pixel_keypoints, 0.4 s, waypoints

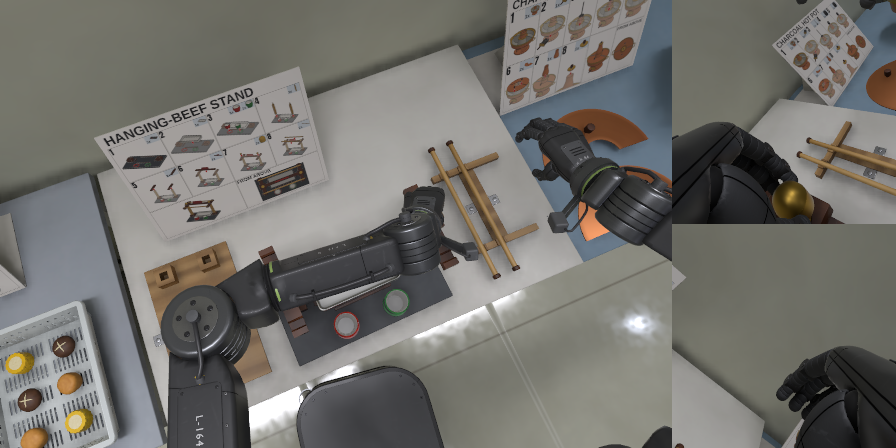R 315 -111 736, -12 -4 99, -31 -95 -7, 48, tips 7 9 104, 18 70 105, 3 70 105, -10 69 102, -23 71 91. L 176 -10 799, 26 31 91, -15 95 -28, 23, tips 13 -23 104, 19 -59 107, 3 -58 108, -8 -34 55, -18 -33 50. Base. Camera 1047, 0 -28 -96

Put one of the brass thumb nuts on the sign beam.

R738382500696425500685369500t500500500i500500500m500500500r500500500 L592457514597503514598481509t501487496i499505499m500507498r500500500l501500500 B500500500
